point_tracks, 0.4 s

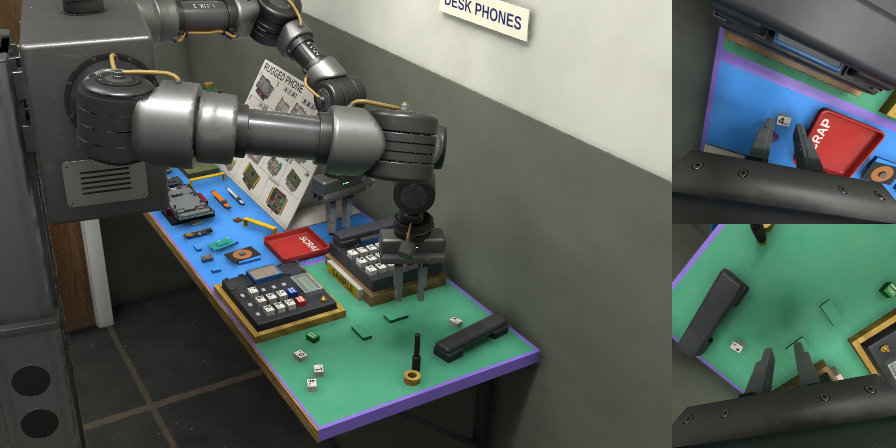R 132 124 1545, 0 89 45, -100 2 -3, 28. L 7 1 1848, 1 89 46, -80 28 -53, 28. Base. Camera 881, 0 -89 -45
0: (411.4, 232.9, 1.490)
1: (421.9, 292.0, 1.545)
2: (395.3, 292.5, 1.544)
10: (337.8, 172.3, 1.793)
11: (329.2, 226.6, 1.835)
12: (346.9, 220.4, 1.861)
base: (0.000, 0.000, 0.000)

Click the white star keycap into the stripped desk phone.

0: (453.1, 238.9, 1.497)
1: (461.4, 301.7, 1.539)
2: (437.7, 293.8, 1.564)
10: (337.8, 172.4, 1.793)
11: (329.2, 226.8, 1.835)
12: (346.9, 220.5, 1.861)
